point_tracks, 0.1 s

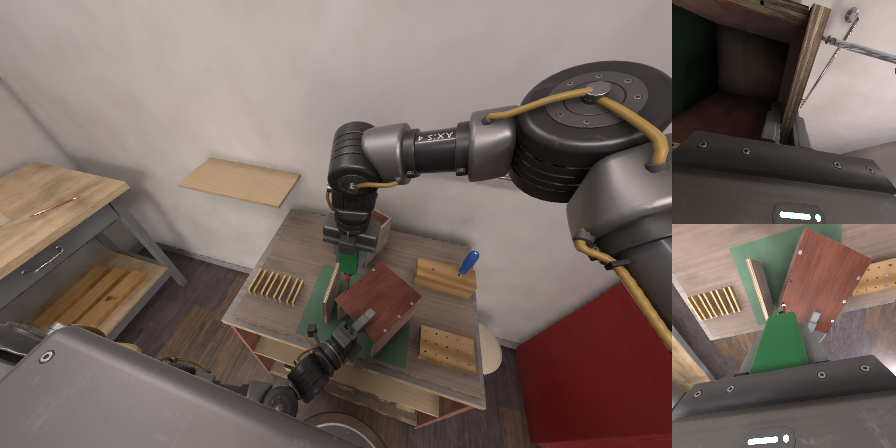R 33 83 579, 0 68 73, 96 21 -20, 42. L 90 244 656, 73 -50 47, 0 -69 -73, 11. Base. Camera 805, 0 -69 -73
0: (351.2, 223.6, 0.491)
1: (336.3, 255.2, 0.585)
2: (361.8, 261.5, 0.573)
10: (335.8, 347.8, 0.600)
11: (369.2, 312.3, 0.645)
12: (368.1, 317.1, 0.668)
base: (0.000, 0.000, 0.000)

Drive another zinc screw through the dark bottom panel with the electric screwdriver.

0: (351.1, 223.9, 0.492)
1: (337.9, 255.9, 0.585)
2: (359.2, 261.2, 0.575)
10: (335.7, 347.9, 0.602)
11: (368.9, 313.2, 0.650)
12: (368.2, 316.3, 0.665)
